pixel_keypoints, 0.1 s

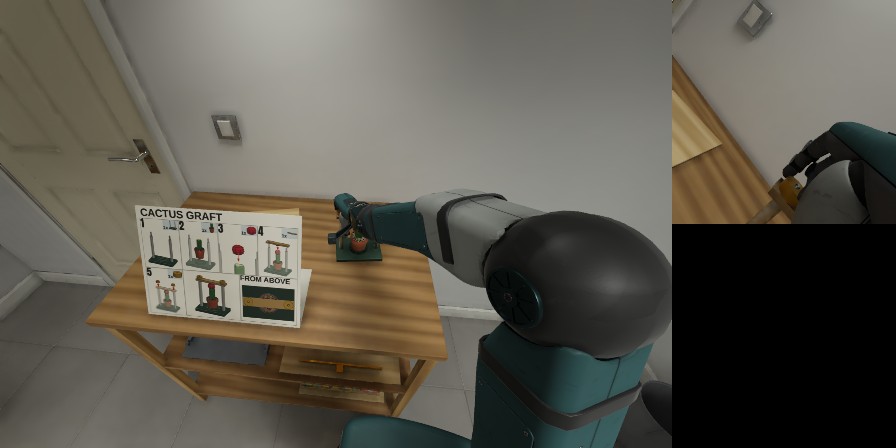R 14 -11 757, -11 43 90, -26 -88 39, 51, tips 15 1 125, 15 91 126, 6 44 74. Base. Head 14 43. Camera 674, 0 -73 -68

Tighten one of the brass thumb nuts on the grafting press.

R514462498511512496504476501t500500500i500500500m500500500 B500500500
